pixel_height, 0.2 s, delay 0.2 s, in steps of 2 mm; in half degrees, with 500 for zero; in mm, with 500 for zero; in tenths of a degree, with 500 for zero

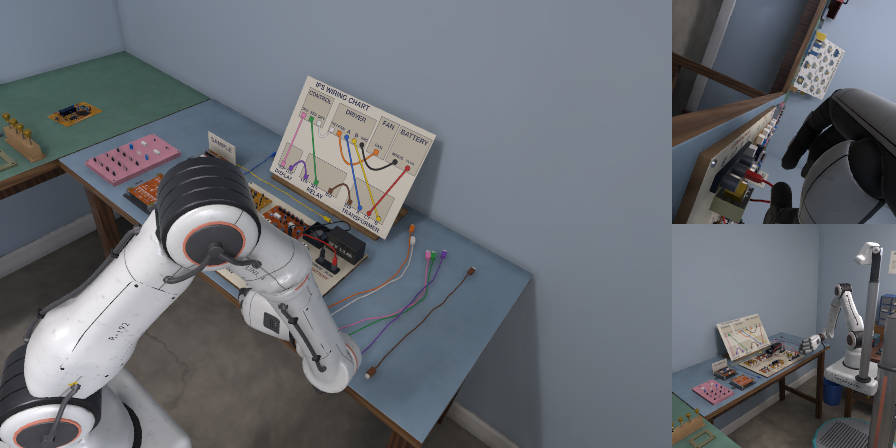R -45 819 701, 6 29 95, -100 1 6, 7, tips 24 46 155, 25 87 156, 9 62 102, -14 58 89, -31 56 80. Base. Camera 1719, 7 66 74, 99 -11 0

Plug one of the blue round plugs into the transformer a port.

R275281458500500500499t500500500i500500500m500500504r500500505l500500503 B500500500
